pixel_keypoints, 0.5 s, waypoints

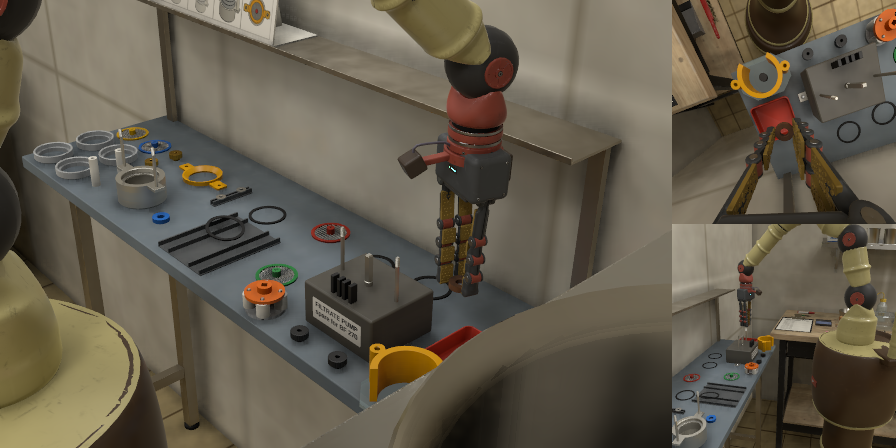R 160 62 1149, -1 88 48, -40 -44 80, 27. Camera 748, 0 -88 -48

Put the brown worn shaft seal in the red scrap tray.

R645540522650671525625648516
